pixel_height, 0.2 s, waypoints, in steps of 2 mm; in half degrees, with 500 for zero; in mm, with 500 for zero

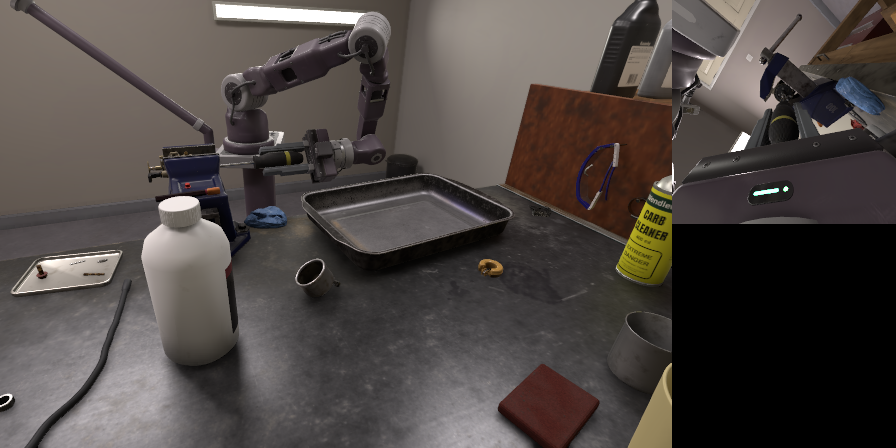R -138 251 767, -92 0 -40, 25 78 -57, 35. Camera 1256, 2 46 89, 100 -3 0

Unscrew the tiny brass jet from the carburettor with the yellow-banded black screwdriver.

R266160503493500497490
